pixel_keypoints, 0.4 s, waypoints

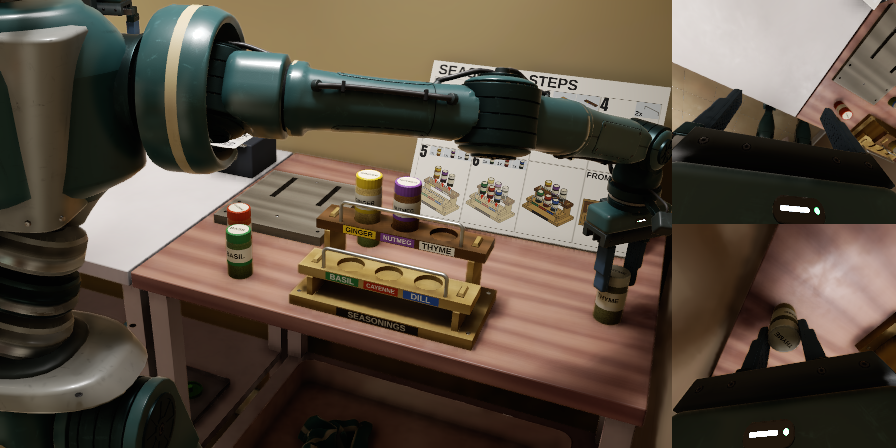R 407 80 1098, -1 89 45, -93 16 -33, 39. L -402 -289 1291, -2 89 45, 99 9 -14, 110. Base. Camera 1446, 2 -89 -45

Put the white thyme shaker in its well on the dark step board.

R792443490791552490762562492 B500500500
